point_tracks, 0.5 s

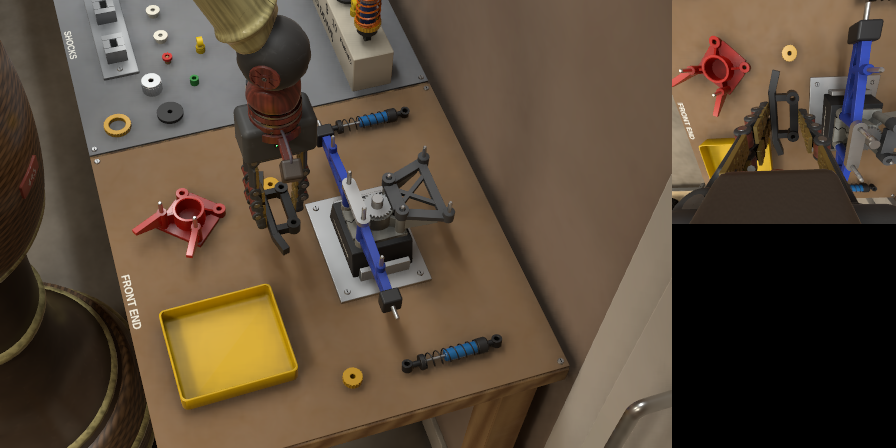R -77 -29 1367, -3 57 82, 95 -24 20, 40. Camera 1191, 2 -58 -82
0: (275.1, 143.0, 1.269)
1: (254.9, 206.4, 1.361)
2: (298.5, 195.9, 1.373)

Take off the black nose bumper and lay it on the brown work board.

0: (266.1, 168.3, 1.312)
1: (249.9, 227.5, 1.405)
2: (287.0, 218.5, 1.416)
